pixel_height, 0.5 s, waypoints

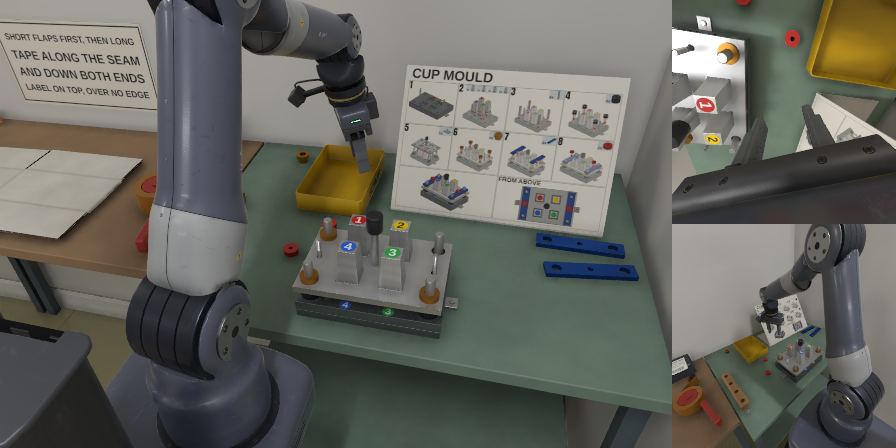R 18 493 843, 16 99 6, -17 -3 98, 47. Base. Camera 681, -3 61 80, 100 5 0

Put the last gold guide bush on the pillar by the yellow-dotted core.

R334144153508438493500 B500500500
